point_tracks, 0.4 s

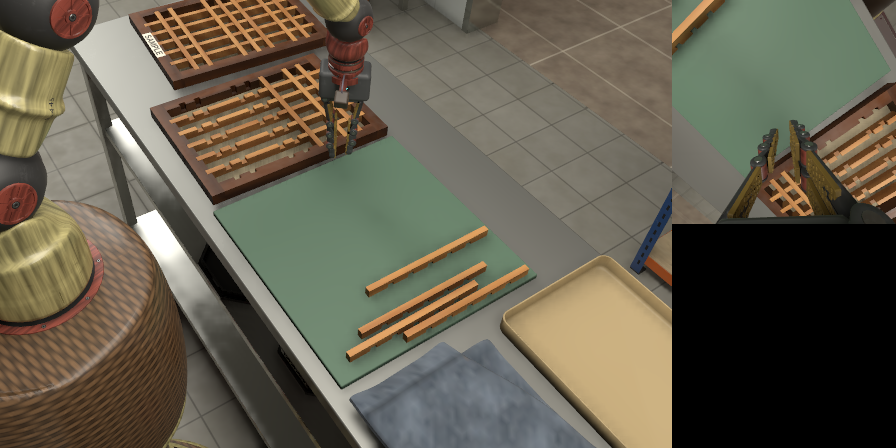R 10 -157 1408, -4 69 73, -100 -7 1, 18. Base. Camera 1056, 3 -67 -74
0: (343.2, 92.5, 1.321)
1: (349.9, 143.2, 1.408)
2: (330.5, 142.0, 1.408)
base: (0.000, 0.000, 0.000)

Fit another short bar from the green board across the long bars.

0: (362.9, 119.2, 1.271)
1: (368.3, 171.6, 1.355)
2: (349.3, 166.3, 1.363)
